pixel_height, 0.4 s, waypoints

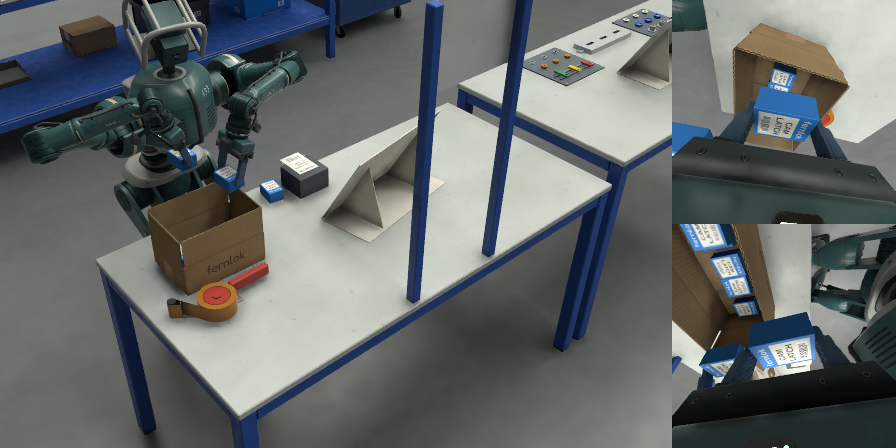R -444 1171 1865, 23 95 22, -68 0 73, 72. L -305 1203 1816, -23 95 -21, 68 1 -73, 72. Base. Camera 1468, 0 60 80, 100 1 0

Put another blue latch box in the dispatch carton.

R180156298500500500488 L228175266500500500488 B486447456
